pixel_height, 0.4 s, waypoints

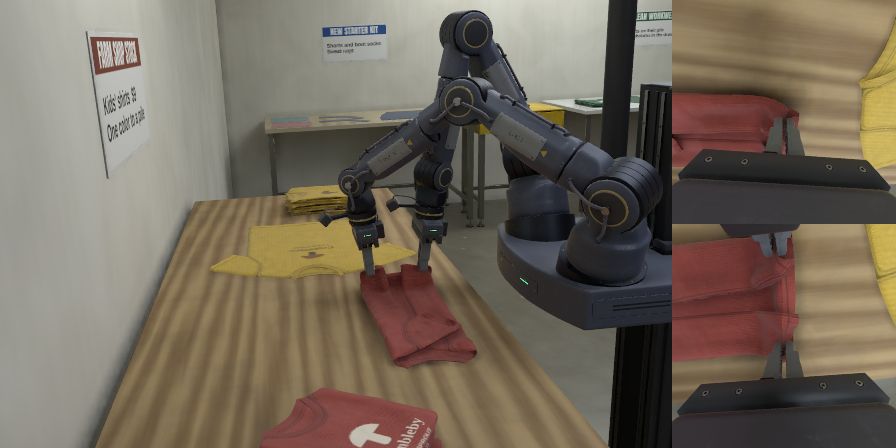R 181 531 1486, -11 99 5, -11 -6 99, 5. L 54 531 1473, 10 99 7, -11 -6 99, 4. Base. Camera 588, -1 27 96, 100 5 0

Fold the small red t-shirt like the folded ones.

R424250102508500500502 L370254102508500500496 B500500500
